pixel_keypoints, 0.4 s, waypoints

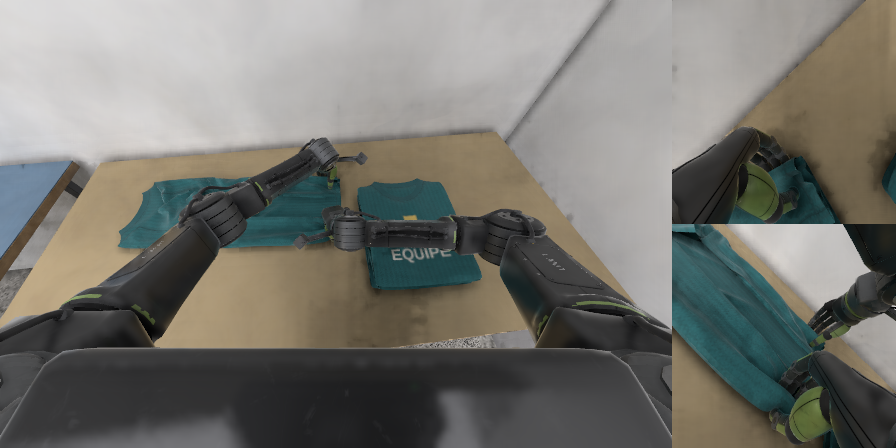R -14 26 671, 0 48 88, -26 -85 46, 25, tips 15 30 123, 21 68 124, 4 71 124, -13 69 122, -28 70 109. L -19 -147 782, -1 58 82, 0 82 -58, 31, tips 15 -27 123, 21 -71 125, 4 -73 125, -13 -74 122, -27 -76 110. Base. Head 0 57. Camera 596, 0 -54 -84

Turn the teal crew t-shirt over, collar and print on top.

R494479507495518508493503502t500503500i500498500m499499500r500498500l501497500 L493394498493444502494431494t500490498i500506499m500503499r500506500l500506500 B500500500 E500500
